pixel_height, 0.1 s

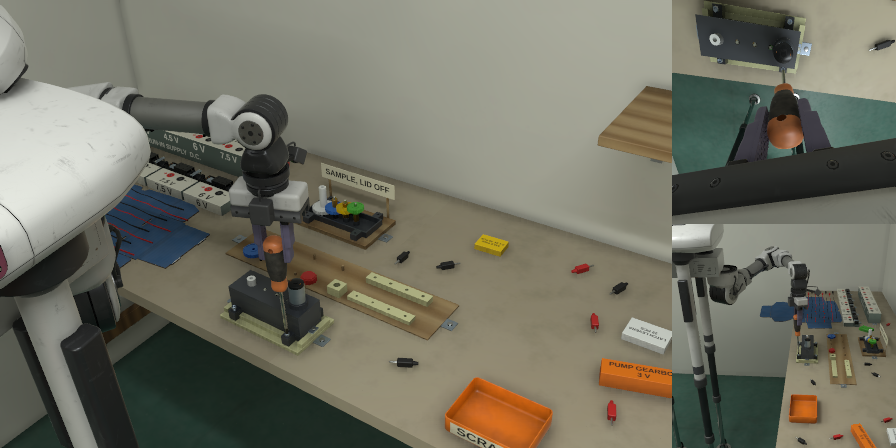R -137 689 986, 0 100 -1, 96 0 -27, 31. Camera 892, -3 55 84, 100 6 0

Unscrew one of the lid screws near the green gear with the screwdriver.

R277252201500441500491
